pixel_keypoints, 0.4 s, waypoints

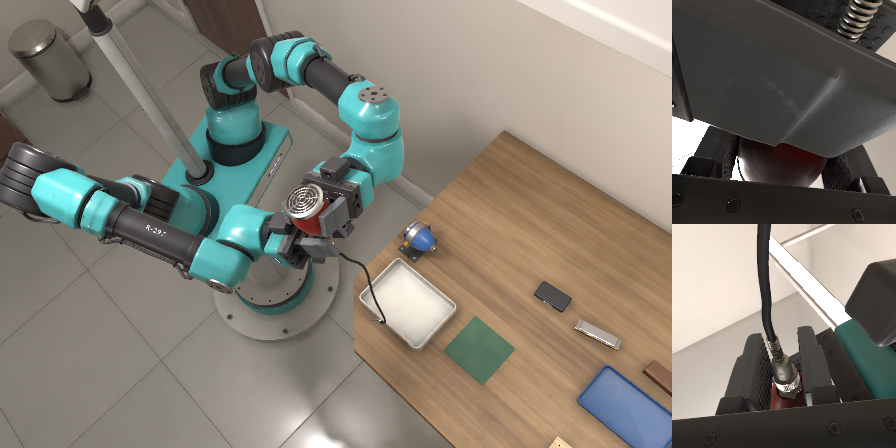R -8 23 909, 81 4 -59, 36 -83 43, 24. L -40 -12 856, -58 57 -58, 80 27 -54, 60. Camera 1396, -16 -46 -87

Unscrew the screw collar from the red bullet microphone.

R431553472495536497493502505 L518424499491496502454478496
